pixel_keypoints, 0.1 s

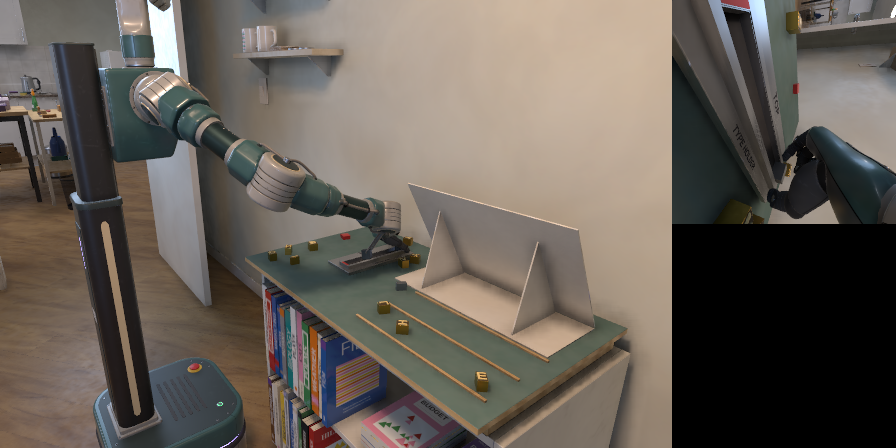R 181 64 1325, 63 49 61, -56 -26 79, 28, tips 15 17 124, 15 76 126, 7 43 68, -10 41 60, -22 40 54. Base. Camera 569, -1 -95 -32

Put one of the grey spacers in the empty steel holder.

R537502500568536497555527502t500500500i501503500m499500504r500500503l501500503 B500500500
